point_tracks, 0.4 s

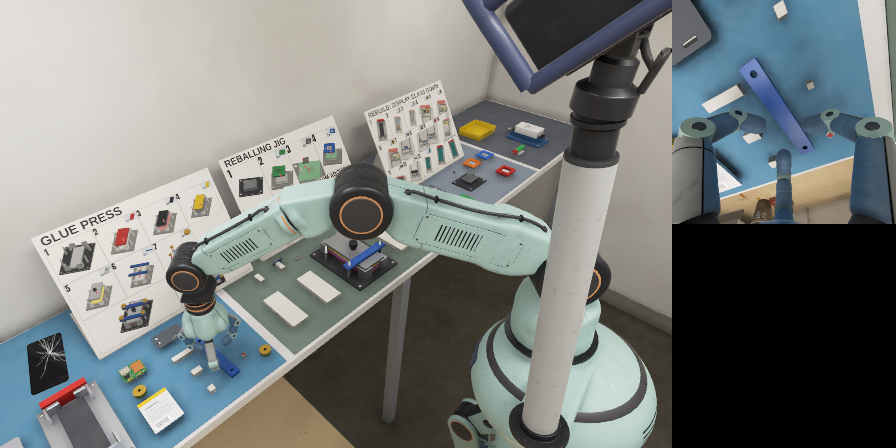R -267 282 989, 2 80 60, 98 12 -18, 44, tips 0 -30 132, 26 15 133, -26 15 133. Base. Camera 839, -1 -80 -59
0: (203.0, 314.4, 0.918)
1: (200.2, 349.2, 0.995)
2: (227.0, 354.1, 0.984)
3: (0.000, -0.030, 0.132)
4: (0.026, 0.015, 0.133)
5: (-0.026, 0.015, 0.133)
base: (0.000, 0.000, 0.000)

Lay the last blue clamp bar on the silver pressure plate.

0: (205.5, 324.0, 0.934)
1: (202.4, 357.6, 1.011)
2: (229.1, 362.3, 1.000)
4: (0.026, 0.015, 0.132)
